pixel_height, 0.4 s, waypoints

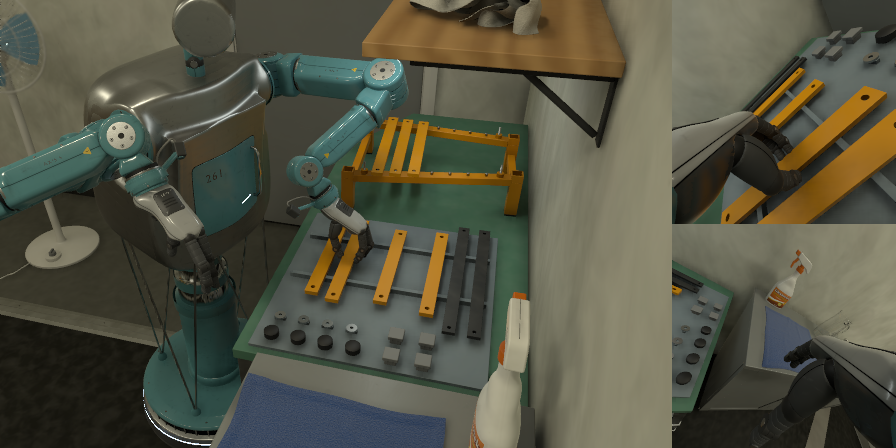R -238 589 741, 0 100 0, 69 0 -73, 96, tips 15 -12 123, 21 106 124, 4 106 125. L 25 819 1067, 0 100 0, -96 0 26, 23, tips 15 -27 124, 24 -65 125, 6 -65 125. Base. Camera 852, 0 57 82, 100 1 0

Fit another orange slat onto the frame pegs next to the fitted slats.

R190265263i500500500 L349243063500500500485t502478493i498512497m499511496 B500500500
